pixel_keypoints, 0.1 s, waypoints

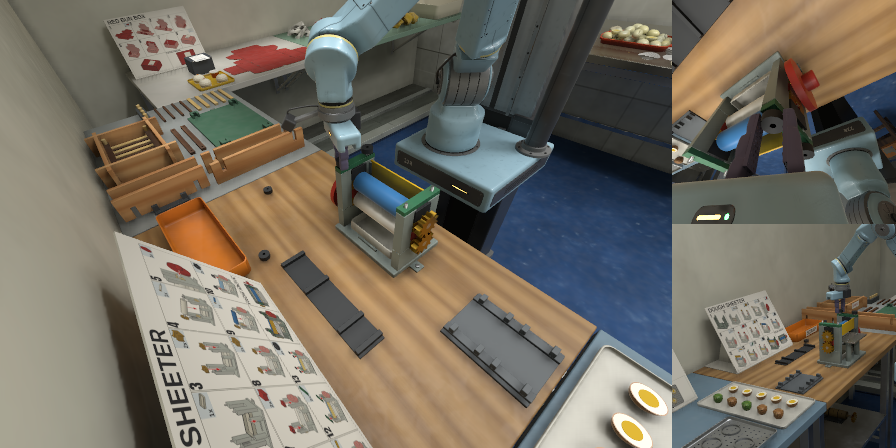R 8 -140 631, 7 72 69, -29 -65 70, 23. Base. Camera 539, -6 -71 -70

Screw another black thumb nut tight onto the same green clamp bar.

R500312498508409492500390505 B500501500
